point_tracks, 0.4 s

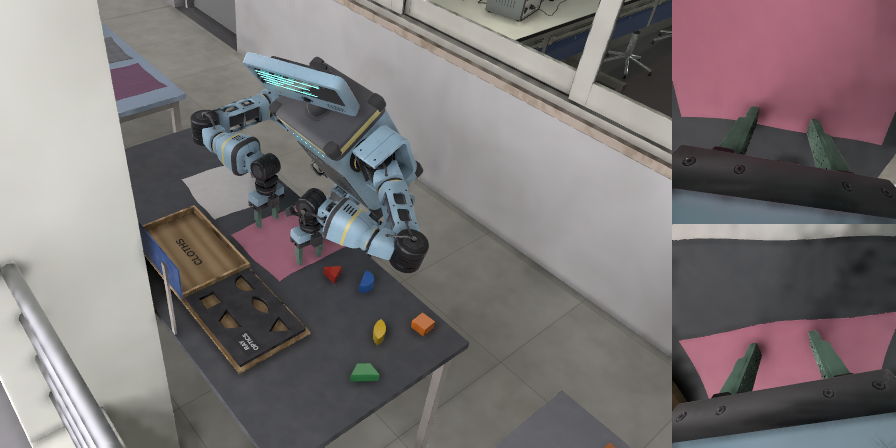R -226 -15 2071, -5 77 64, 71 -43 57, 60. L -83 101 1948, -6 77 64, 80 -34 49, 60. Base. Camera 2153, 6 -76 -64
0: (265.3, 189.0, 1.994)
1: (256.7, 223.6, 2.048)
2: (275.4, 213.3, 2.093)
10: (309.3, 226.0, 1.871)
11: (318.6, 251.0, 1.967)
12: (297.1, 260.6, 1.928)
base: (0.000, 0.000, 0.000)

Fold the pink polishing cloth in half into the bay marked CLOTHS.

0: (265.3, 190.8, 1.999)
1: (256.7, 225.3, 2.053)
2: (275.3, 215.0, 2.098)
10: (309.4, 227.7, 1.876)
11: (318.6, 252.6, 1.972)
12: (297.2, 262.2, 1.933)
